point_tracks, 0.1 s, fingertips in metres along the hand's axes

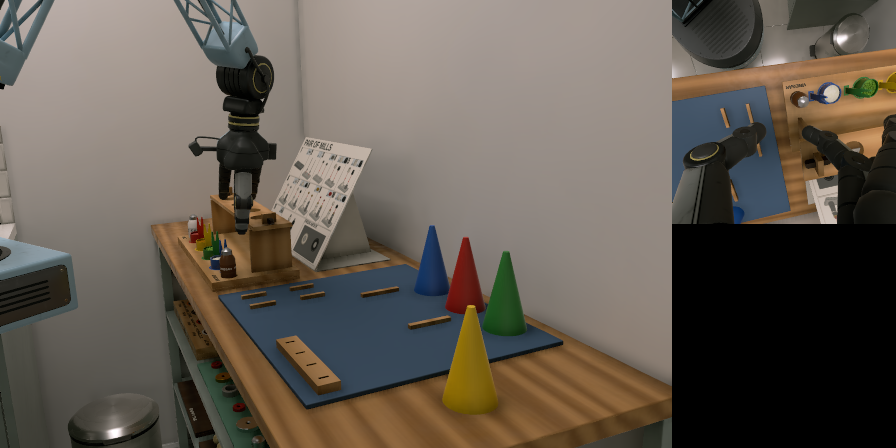R -191 -14 1254, -8 95 30, -20 -31 93, 48, tips 0 -36 176, 30 125 157, 0 35 178, -30 125 157. Base. Camera 411, -4 -97 -22
0: (241.6, 157.1, 1.218)
1: (240.7, 221.0, 1.222)
2: (238.7, 211.0, 1.286)
3 thumb: (0.000, -0.036, 0.176)
4 index: (0.030, 0.125, 0.157)
5 middle: (0.000, 0.035, 0.178)
6 ring: (-0.030, 0.125, 0.157)
base: (0.000, 0.000, 0.000)

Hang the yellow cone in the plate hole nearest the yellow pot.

0: (263.6, 155.8, 1.167)
1: (253.9, 223.7, 1.159)
2: (257.7, 210.0, 1.245)
3 thumb: (0.000, -0.049, 0.176)
5 middle: (0.000, 0.047, 0.178)
